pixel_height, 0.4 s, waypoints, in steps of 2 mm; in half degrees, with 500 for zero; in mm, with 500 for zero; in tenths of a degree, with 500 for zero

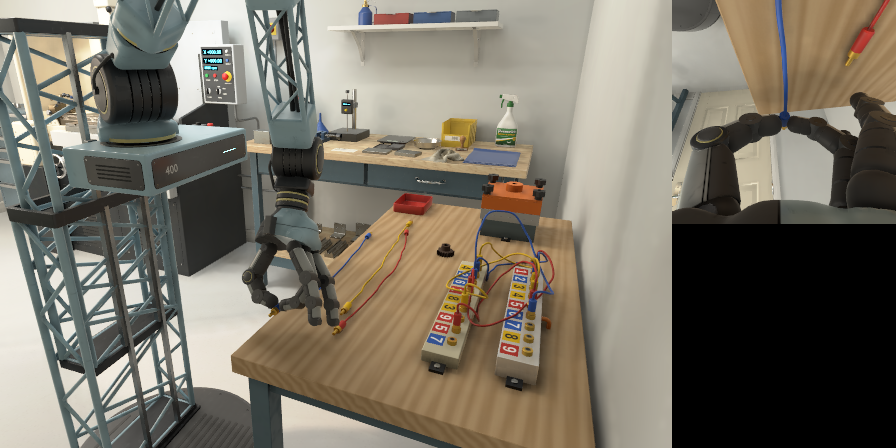R -102 411 689, -12 85 -51, 89 -15 -44, 6, tips 0 -15 157, 30 94 176, 0 14 160, -30 93 177. Base. Camera 1350, 0 35 94, 100 0 0

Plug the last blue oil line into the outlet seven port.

R293282494515505493494t500508495i500500500m500485492r500501500 B501500500
